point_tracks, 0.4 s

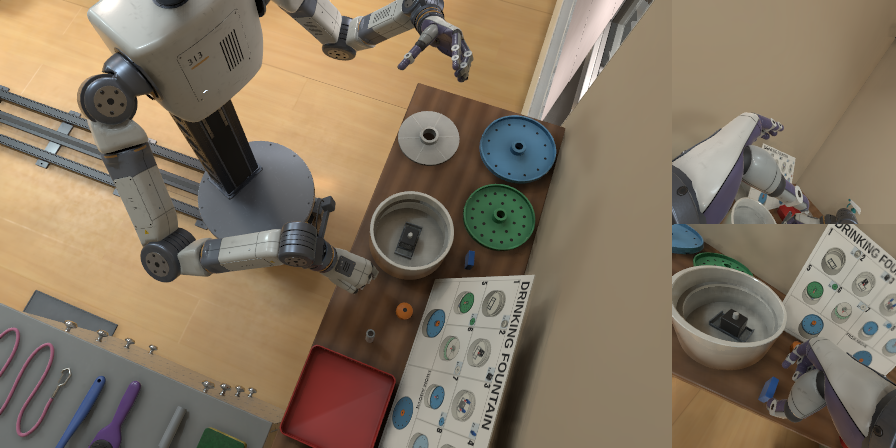R 47 105 1135, 9 22 97, 92 35 -17, 33, tips 15 14 125, 15 80 126, 7 44 74, -10 40 66, -21 39 59. L 183 -309 979, -45 83 -33, -80 -21 56, 96, tips 15 12 123, 21 -106 124, 4 -106 125, -13 -107 122, -28 -104 102. Base. Camera 1177, -4 -34 -94
0: (352.6, 261.8, 1.018)
1: (344.9, 265.0, 1.139)
2: (366.6, 273.7, 1.130)
3: (0.015, 0.014, 0.125)
4: (0.015, 0.080, 0.126)
5: (0.007, 0.044, 0.074)
6: (-0.010, 0.040, 0.066)
7: (-0.021, 0.039, 0.059)
10: (451.6, 22.2, 1.019)
11: (402.7, 63.9, 1.012)
12: (456.6, 66.1, 0.947)
13: (0.015, 0.012, 0.123)
14: (0.021, -0.106, 0.124)
15: (0.004, -0.106, 0.125)
16: (-0.013, -0.107, 0.122)
17: (-0.028, -0.104, 0.102)
base: (0.000, 0.000, 0.000)

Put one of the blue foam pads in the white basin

0: (352.7, 264.8, 1.040)
1: (344.9, 267.3, 1.161)
2: (366.1, 275.9, 1.152)
10: (451.5, 22.2, 1.019)
11: (402.7, 63.9, 1.012)
12: (456.5, 66.1, 0.947)
